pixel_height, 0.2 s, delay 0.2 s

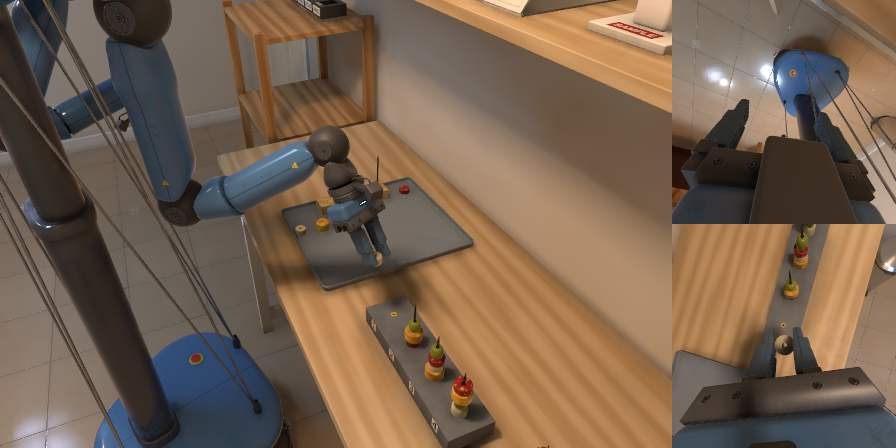R 51 630 740, 37 87 -34, -69 1 -72, 26. L -506 684 1246, 0 100 0, 60 0 -80, 94. Base. Camera 816, -2 60 80, 100 4 0

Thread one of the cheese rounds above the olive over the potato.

R384269183500507501498 L163157132
